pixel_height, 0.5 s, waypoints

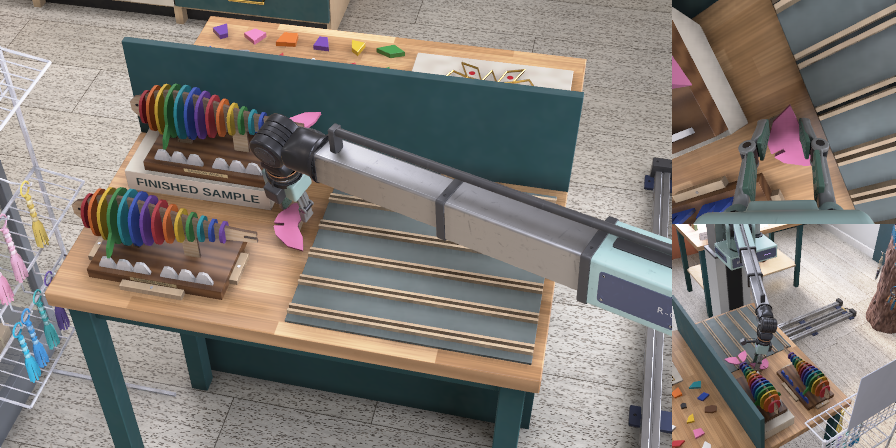R -127 1347 1409, 7 96 28, 80 11 -58, 38. Base. Camera 1384, -3 70 71, 100 4 0

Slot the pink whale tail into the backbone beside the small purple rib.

R296213081479512506490 B500500500
